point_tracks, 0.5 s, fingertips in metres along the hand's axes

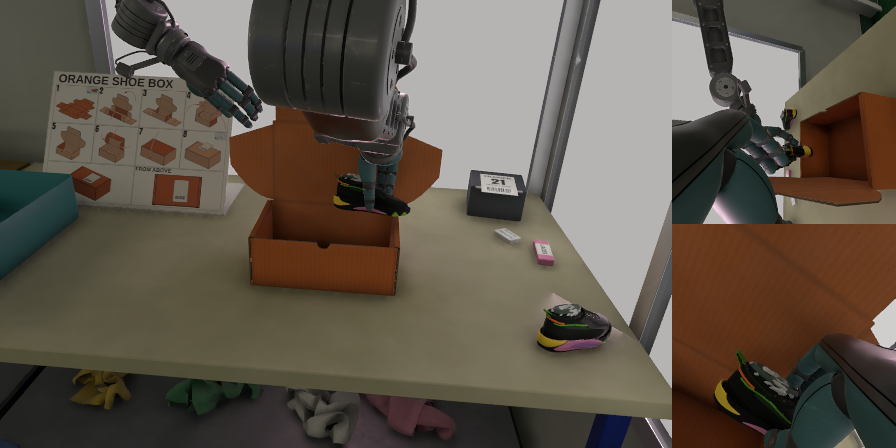R 62 -46 920, -2 82 57, 20 -56 81, 23, tips 15 26 124, 20 64 125, 4 65 124, -12 63 121. L -176 -193 940, 52 54 66, -60 -32 73, 65, tips 15 -7 124, 21 -87 125, 4 -87 125, -13 -87 121. Base. Camera 495, 4 -90 -43
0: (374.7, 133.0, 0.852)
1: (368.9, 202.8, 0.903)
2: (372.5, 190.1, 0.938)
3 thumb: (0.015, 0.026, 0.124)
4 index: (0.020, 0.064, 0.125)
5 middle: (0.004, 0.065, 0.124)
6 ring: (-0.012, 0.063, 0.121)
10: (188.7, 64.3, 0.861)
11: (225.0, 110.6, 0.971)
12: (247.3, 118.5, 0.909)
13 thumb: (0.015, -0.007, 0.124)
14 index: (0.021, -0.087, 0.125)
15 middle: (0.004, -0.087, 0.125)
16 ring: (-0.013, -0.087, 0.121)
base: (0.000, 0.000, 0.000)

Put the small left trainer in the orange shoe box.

0: (311.0, 159.8, 0.880)
1: (311.2, 219.8, 0.949)
2: (312.9, 209.6, 0.970)
3 thumb: (0.017, 0.050, 0.116)
4 index: (0.020, 0.048, 0.119)
5 middle: (0.004, 0.061, 0.122)
6 ring: (-0.012, 0.059, 0.120)
10: (188.6, 64.3, 0.861)
11: (224.9, 110.5, 0.971)
12: (247.3, 118.6, 0.909)
14 index: (0.021, -0.086, 0.125)
15 middle: (0.004, -0.086, 0.125)
